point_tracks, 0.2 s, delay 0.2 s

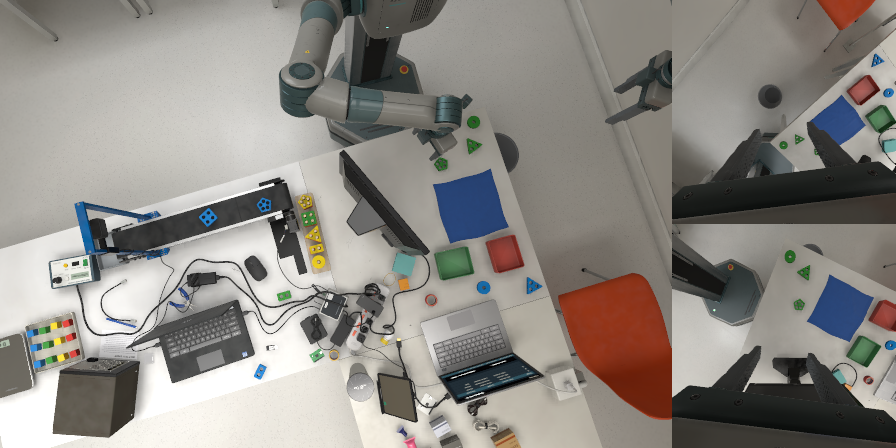R 269 -242 1103, 6 5 100, 53 85 -7, 84. L 791 -335 1031, 1 9 100, -32 94 -8, 84. Base. Camera 1462, -1 -9 -100
0: (432.5, 131.0, 0.983)
1: (415.0, 128.6, 1.107)
2: (433.7, 157.2, 1.099)
10: (651.9, 84.1, 0.911)
11: (610.9, 121.0, 1.026)
12: (620.3, 87.1, 1.035)
base: (0.000, 0.000, 0.000)

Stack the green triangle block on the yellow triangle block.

0: (459.7, 122.9, 1.043)
1: (439.4, 122.1, 1.167)
2: (457.8, 148.8, 1.159)
10: (651.9, 83.9, 0.911)
11: (611.0, 120.9, 1.026)
12: (620.4, 87.0, 1.035)
